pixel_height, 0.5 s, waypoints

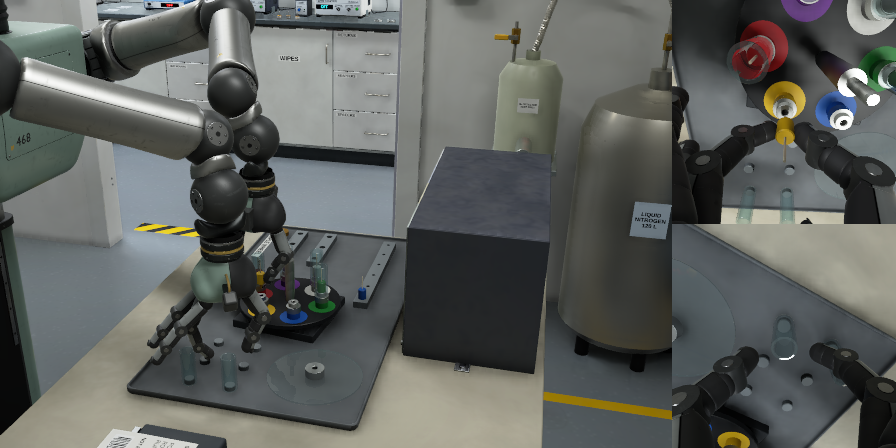R -156 590 955, 0 100 0, -95 0 -30, 40, tips 0 -29 145, 23 102 129, 0 28 147, -23 102 129. L -126 566 1142, 0 100 0, 96 0 -27, 10, tips 0 15 144, 23 -78 145, 0 -12 145, -23 -77 145. Base. Camera 670, 0 38 92, 100 0 0

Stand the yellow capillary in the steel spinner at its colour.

R227345080500500500501t500500500i500500500m500500500r500500500 L259279092500500501490t500492497i500500500m500512495r500500500 B500500500
